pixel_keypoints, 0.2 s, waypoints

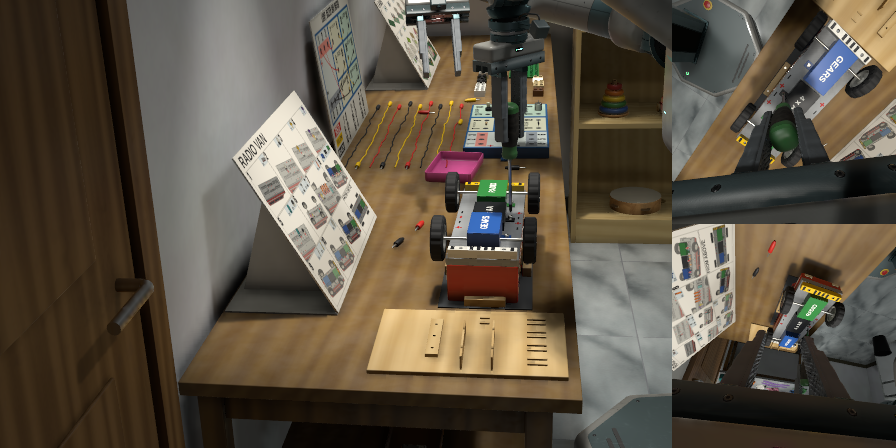R 213 -310 2002, 4 94 -34, 100 -5 -3, 52. L 308 -162 1770, 7 93 36, -81 26 -53, 29. Base. Camera 760, -6 -93 -36

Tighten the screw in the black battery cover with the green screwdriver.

R600191500586270500622267500 L672263499674367496670358502 B500500500
